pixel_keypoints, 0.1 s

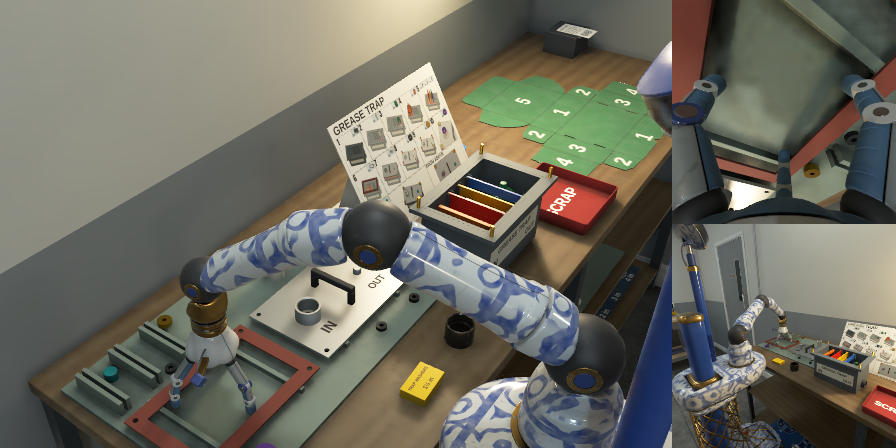R -210 291 1360, 0 81 58, -81 -34 48, 136, tips 0 -76 146, 65 38 146, -66 38 146. Base. Camera 1057, -1 -81 -59

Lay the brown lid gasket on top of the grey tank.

R375670501416774500350714502t500500501i500500500m500501500 B500500500
